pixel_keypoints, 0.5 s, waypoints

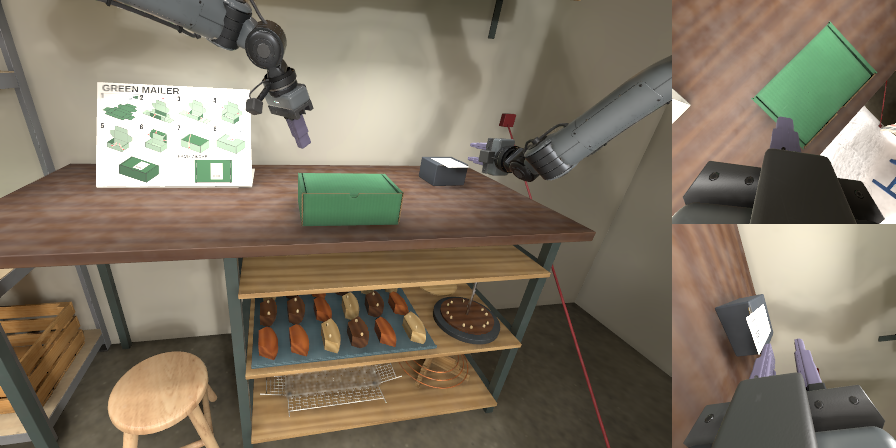R 416 -215 965, -24 -33 91, 4 -94 -33, 30. L -76 -192 747, 26 69 67, 69 35 -63, 0. Base. Camera 336, 6 -90 -43

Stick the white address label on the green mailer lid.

R660429527 L447341534 B500500500
